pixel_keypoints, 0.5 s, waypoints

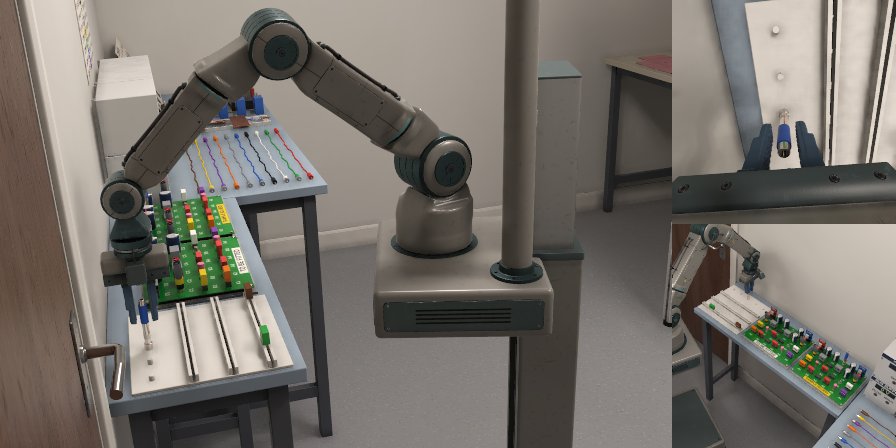R -339 159 1438, 6 93 37, 97 -15 21, 26. Base. Camera 725, -6 -93 -36

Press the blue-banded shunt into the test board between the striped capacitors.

R298541501303635502314633499 B500500500
